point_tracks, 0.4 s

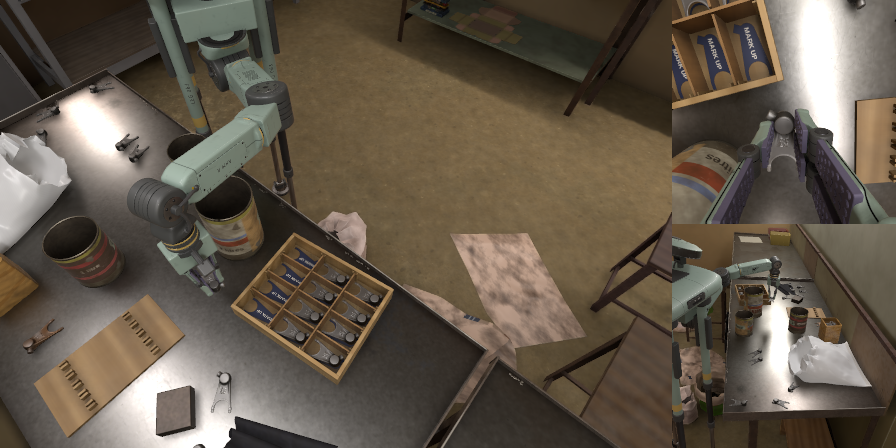R -265 117 823, 9 62 78, -74 56 -36, 21. Base. Camera 840, -1 -57 -82
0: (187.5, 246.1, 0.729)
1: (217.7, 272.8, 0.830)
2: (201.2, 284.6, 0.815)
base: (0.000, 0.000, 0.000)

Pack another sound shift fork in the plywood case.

0: (229.8, 262.9, 0.713)
1: (254.8, 288.3, 0.813)
2: (242.9, 301.6, 0.797)
